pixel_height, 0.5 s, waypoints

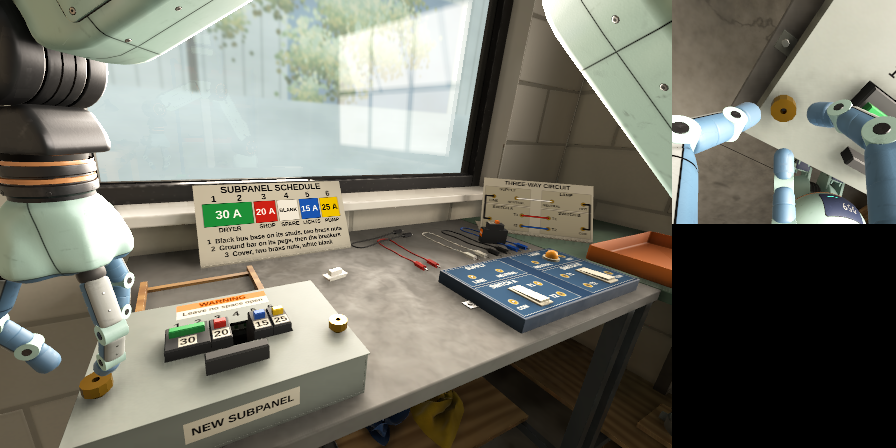R -226 211 244, 0 100 0, 87 0 50, 42, tips 0 -29 146, 25 15 147, -25 14 146. Base. Camera 330, 1 30 95, 100 -5 0

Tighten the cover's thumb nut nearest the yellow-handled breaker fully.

R130337119506475510483t500508498i488493496m511494496 B501500500
